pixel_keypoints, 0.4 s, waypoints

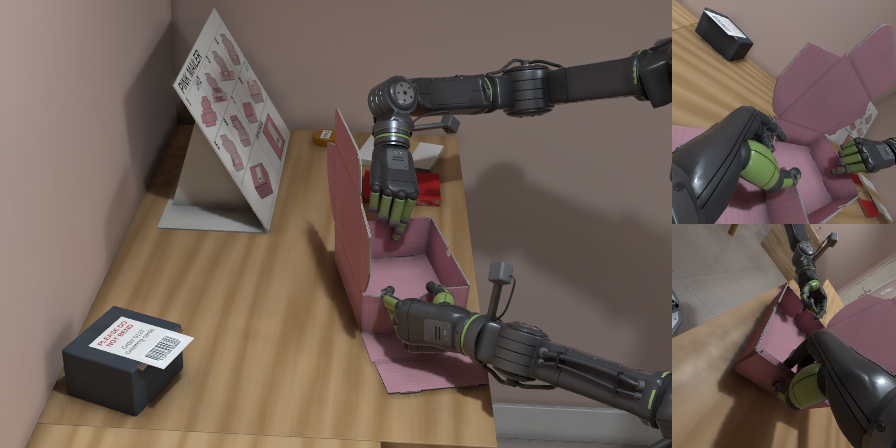R 95 14 1695, -15 92 35, 16 37 -91, 0, tips 15 33 123, 17 51 125, 7 45 65, -10 42 58, -22 41 53. L 108 96 1499, -12 -32 94, 99 -8 10, 28, tips 15 -17 124, 15 -77 125, 6 -43 74, -10 -41 66, -22 -39 59. Base. Camera 872, 3 -88 -48

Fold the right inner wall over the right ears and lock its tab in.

R568418509554519506558527504t502511497i502484493m500500498r500500499l500501498 L590652503593599503556605503t495504500i498497500m500500500r500500499l500500500 B500500500
